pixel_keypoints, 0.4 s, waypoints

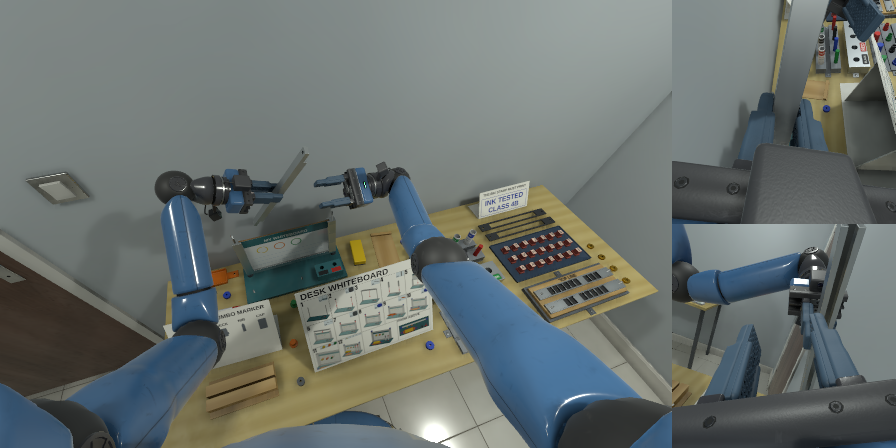R -33 -73 702, -90 19 -39, -25 -96 10, 45. L -154 -79 728, 81 -2 59, 28 90 -35, 20. Base. Head 0 52. Camera 997, 0 -62 -78

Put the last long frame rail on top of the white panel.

R527445500489474500482436500 L420429602456458612454447614 B500500500 E500500
